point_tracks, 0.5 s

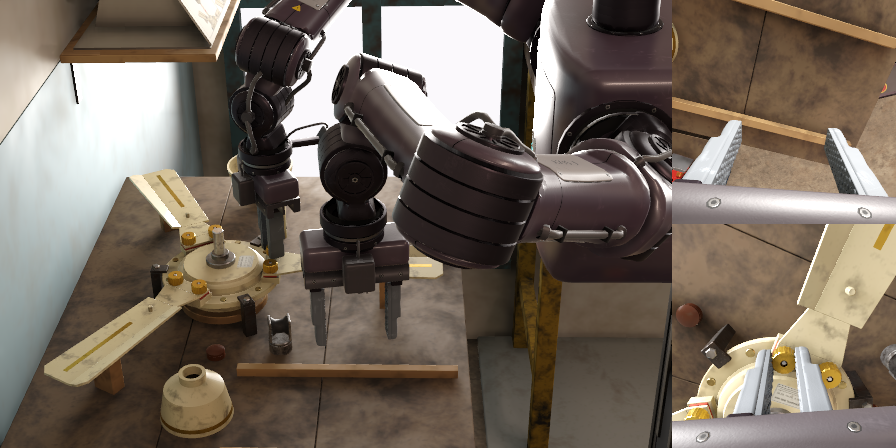R -86 28 1510, 4 86 50, 40 45 -80, 18. L 22 116 1225, 3 86 51, 99 -9 9, 67. Base. Camera 861, -3 -86 -50
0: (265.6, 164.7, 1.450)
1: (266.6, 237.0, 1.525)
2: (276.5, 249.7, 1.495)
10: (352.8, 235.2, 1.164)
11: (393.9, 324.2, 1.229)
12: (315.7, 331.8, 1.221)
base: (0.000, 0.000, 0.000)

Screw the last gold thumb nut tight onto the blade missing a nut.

0: (265.9, 164.3, 1.451)
1: (275.4, 233.1, 1.533)
2: (267.7, 253.0, 1.488)
10: (353.0, 234.5, 1.164)
11: (394.0, 323.7, 1.229)
12: (315.8, 331.2, 1.221)
